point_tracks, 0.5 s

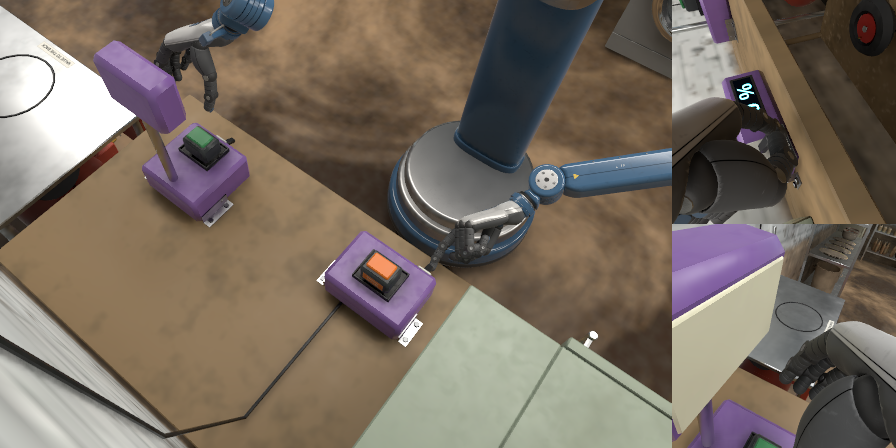R -338 -299 1258, -20 72 66, -85 -47 25, 102, tips 21 5 177, 30 129 178, 6 128 178, -18 128 172, -39 131 154. L 319 122 1328, -22 97 -2, 96 22 -19, 0, tips 47 -111 134, 41 -156 173, 8 -57 91, -14 -53 83, -31 -53 78. Camera 1265, 1 -49 -87
0: (187.5, 41.7, 1.179)
1: (207.4, 102.3, 1.243)
2: (165.5, 80.5, 1.274)
3: (0.021, 0.005, 0.177)
4: (0.030, 0.129, 0.178)
5: (0.006, 0.128, 0.178)
6: (-0.018, 0.128, 0.172)
7: (-0.039, 0.131, 0.154)
10: (478.8, 225.0, 1.330)
11: (472.0, 274.7, 1.326)
12: (463.6, 272.7, 1.330)
13: (0.047, -0.111, 0.134)
14: (0.041, -0.156, 0.173)
15: (0.008, -0.057, 0.091)
16: (-0.014, -0.053, 0.083)
17: (-0.031, -0.053, 0.078)

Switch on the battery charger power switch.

4: (0.030, 0.128, 0.178)
6: (-0.018, 0.129, 0.172)
7: (-0.039, 0.131, 0.153)
10: (479.1, 224.9, 1.307)
11: (472.0, 275.5, 1.304)
12: (463.5, 273.5, 1.307)
16: (-0.014, -0.053, 0.084)
